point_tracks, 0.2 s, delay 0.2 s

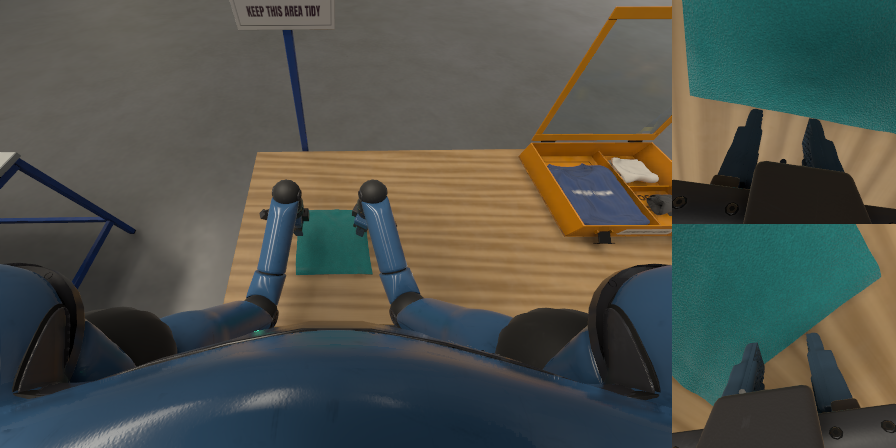R 98 13 816, -1 44 90, 47 -79 39, 41. L -134 12 813, 0 43 90, 1 90 -43, 38. Base. Head 0 60. Camera 788, 0 -50 -87
0: (366.4, 210.6, 0.708)
1: (358.3, 233.4, 0.804)
2: (365.3, 220.0, 0.828)
10: (292.5, 210.5, 0.704)
11: (297.7, 233.7, 0.800)
12: (298.6, 219.0, 0.825)
base: (0.000, 0.000, 0.000)
head: (0.001, 1.048)

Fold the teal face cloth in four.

0: (365.5, 200.1, 0.727)
1: (359.6, 224.6, 0.820)
2: (363.5, 210.9, 0.847)
10: (293.4, 197.7, 0.728)
11: (298.2, 222.8, 0.820)
12: (299.2, 209.2, 0.847)
head: (0.003, 1.046)
